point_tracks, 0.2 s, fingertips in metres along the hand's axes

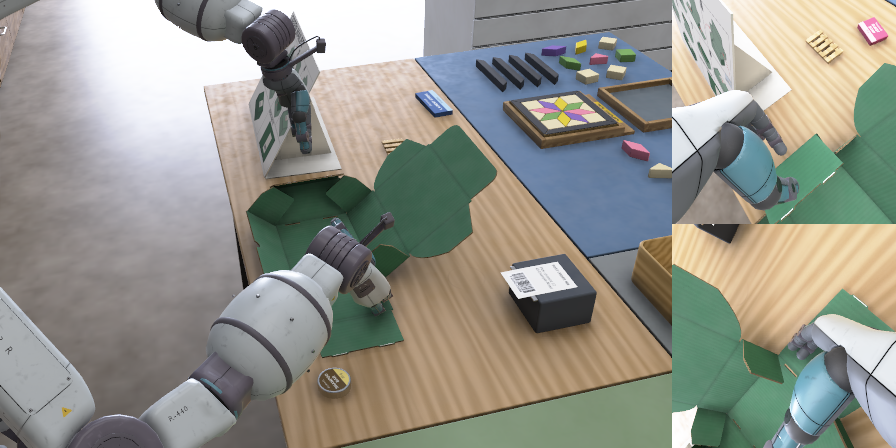R 41 68 1380, -16 -32 94, 48 80 35, 119, tips 21 -24 146, 29 140 148, 7 135 150. L -66 -171 1588, 19 98 11, -4 11 -99, 21, tips 21 -29 153, 23 -86 154, 9 -54 93. Base. Camera 941, -4 -82 -58
0: (370.0, 284.2, 1.267)
1: (339.4, 229.3, 1.355)
2: (374.2, 287.7, 1.404)
3 thumb: (0.021, -0.024, 0.146)
4 index: (0.029, 0.140, 0.148)
5 middle: (0.007, 0.135, 0.150)
10: (293.7, 88.3, 1.576)
11: (303.8, 143.8, 1.568)
12: (305.3, 143.6, 1.608)
13 thumb: (0.021, -0.029, 0.153)
14 index: (0.023, -0.086, 0.154)
15 middle: (0.009, -0.054, 0.093)
base: (0.000, 0.000, 0.000)

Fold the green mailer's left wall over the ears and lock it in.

0: (378.8, 286.3, 1.268)
1: (347.3, 231.3, 1.356)
2: (381.3, 289.6, 1.405)
5 middle: (0.005, 0.141, 0.149)
10: (294.1, 88.7, 1.576)
11: (304.2, 144.2, 1.569)
12: (305.7, 144.0, 1.609)
14 index: (0.022, -0.086, 0.155)
